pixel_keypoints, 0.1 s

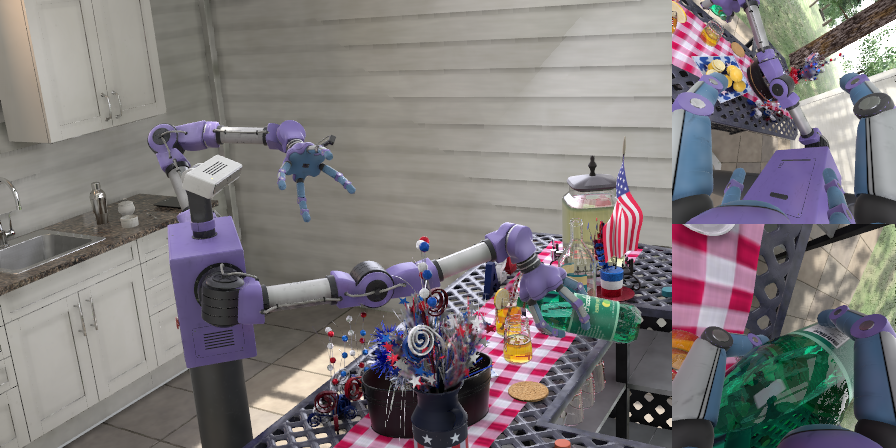R 616 265 2231, 56 83 7, 36 -17 -92, 92, tips 0 -41 177, 81 -7 179, -6 70 180, -35 2 178. L -54 -107 2434, 34 62 -71, 30 -78 -54, 195, tips 0 110 179, 110 0 179, 0 -110 179, -110 0 179. Camera 1056, -9 -95 -28

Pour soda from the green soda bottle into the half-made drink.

R705594503722651496744643503t500522491i458507493m506469493r536498481 L467409500t500500500m500500500
